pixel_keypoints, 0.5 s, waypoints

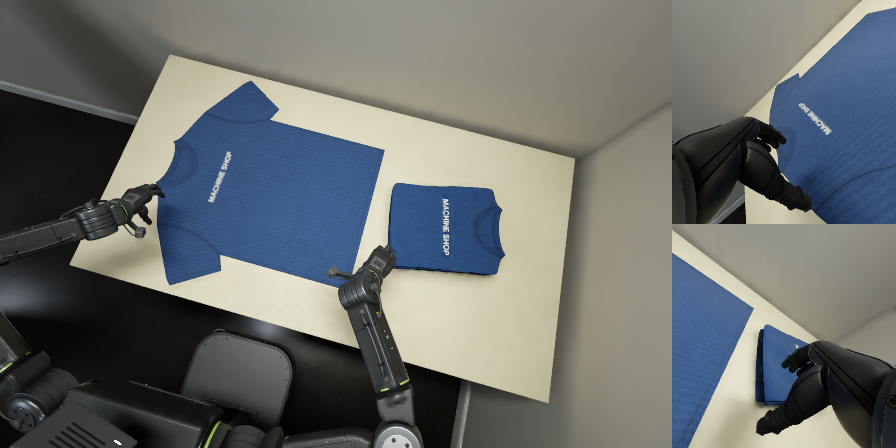R 100 103 977, 3 23 97, 57 -80 17, 70, tips 13 -1 106, 18 80 106, 3 83 105, -10 83 102, -23 82 89. L -500 -43 1017, -3 27 96, -26 93 -27, 70, tips 12 1 106, 18 -80 106, 3 -83 105, -10 -84 102, -23 -82 89. Base. Camera 1156, 3 -27 -96

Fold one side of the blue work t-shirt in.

R519531616512561601521526603t500515500i500491500m500492500r500496500l500498501 L303440603318480595327445590t501489500i500508500m500507500r500504500l500502501 B500500500
